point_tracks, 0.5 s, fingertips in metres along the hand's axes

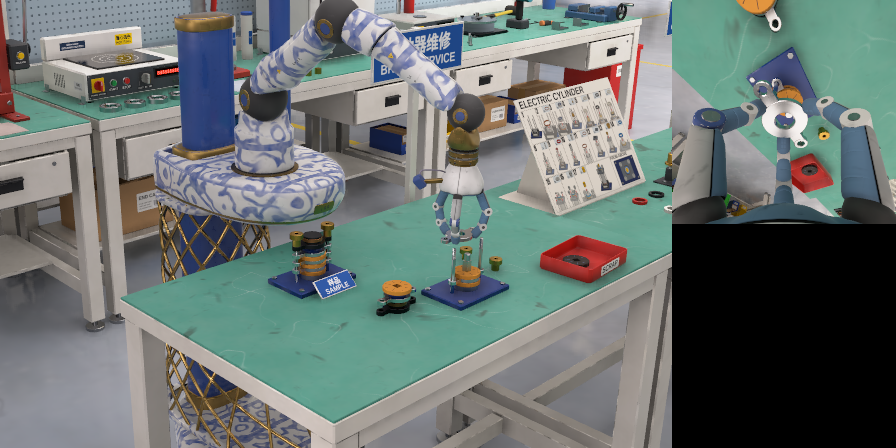R 251 17 1976, -1 94 35, 29 -33 90, 49, tips 0 -31 146, 28 16 146, -30 17 146. Base. Camera 848, 1 -94 -35
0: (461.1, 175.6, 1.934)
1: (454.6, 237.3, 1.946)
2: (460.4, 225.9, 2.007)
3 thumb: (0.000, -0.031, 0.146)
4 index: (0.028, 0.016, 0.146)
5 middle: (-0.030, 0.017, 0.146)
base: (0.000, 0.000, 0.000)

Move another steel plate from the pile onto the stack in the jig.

0: (470.8, 177.7, 1.949)
1: (465.5, 237.8, 1.968)
2: (469.8, 228.7, 2.016)
3 thumb: (0.000, -0.017, 0.141)
4 index: (0.008, 0.007, 0.138)
5 middle: (-0.010, 0.006, 0.138)
